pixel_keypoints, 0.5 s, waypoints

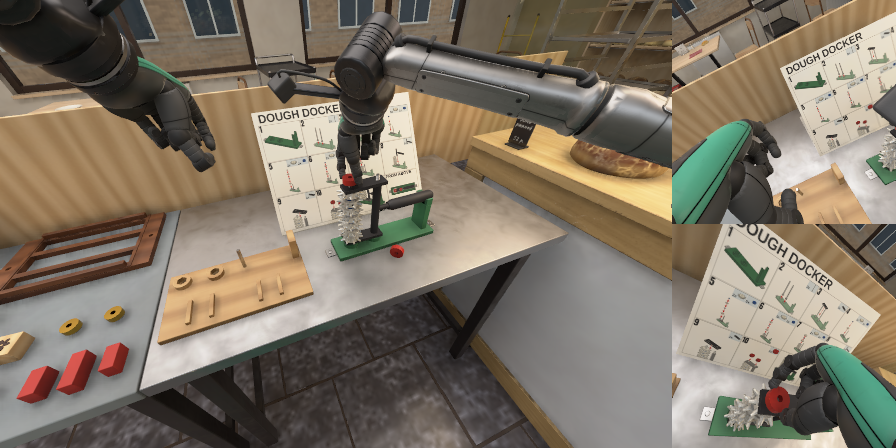R 28 -92 461, 4 77 63, 0 -64 77, 3, tips 0 35 124, 30 60 125, 6 45 70, -10 42 61, -22 41 55. L -170 -91 337, 29 67 68, 35 59 -73, 25, tips 16 -19 106, 16 -75 108, 7 -44 74, -10 -40 66, -21 -40 59. Base. Head 10 24. Camera 418, -5 -77 -64

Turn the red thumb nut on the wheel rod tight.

R513326500514430505513423495t516503498i489496497m500500500r500500500l500500499 L307257500t500500500m500500500r500500500l499500499 B500500500 E499500
